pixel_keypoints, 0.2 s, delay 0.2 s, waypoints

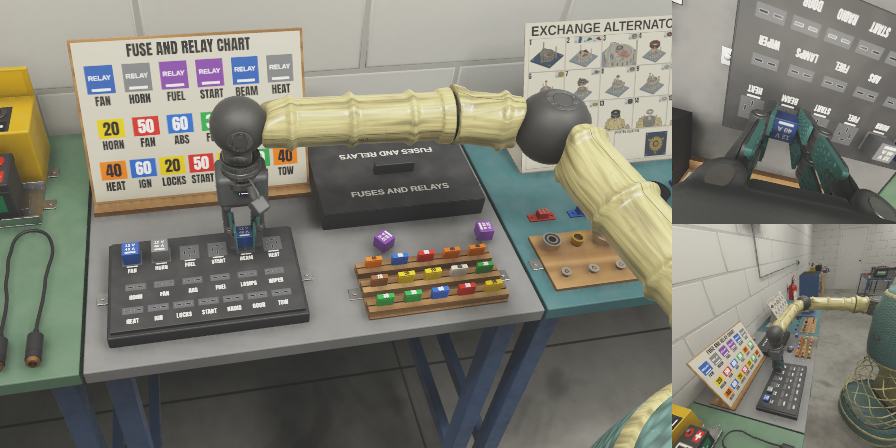R -158 14 1202, -6 70 71, -98 10 -18, 27. Base. Camera 1747, 6 -70 -71

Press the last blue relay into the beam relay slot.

R405439505414514502402516507 B500500500
